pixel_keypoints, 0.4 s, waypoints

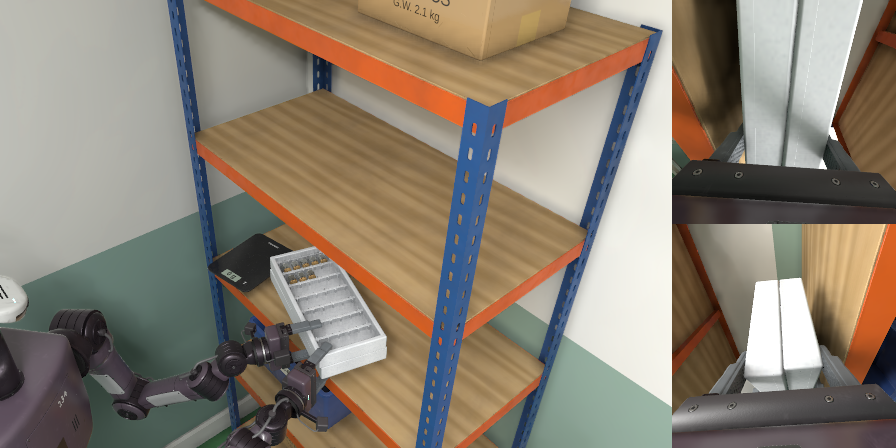R -23 318 1460, 54 -50 67, -1 80 60, 82. L -47 275 1519, 95 -18 27, 1 -80 -60, 82. Camera 2170, 1 -80 -60

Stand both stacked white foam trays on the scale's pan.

R441705555468635556469676551 L413644549458605553459645549
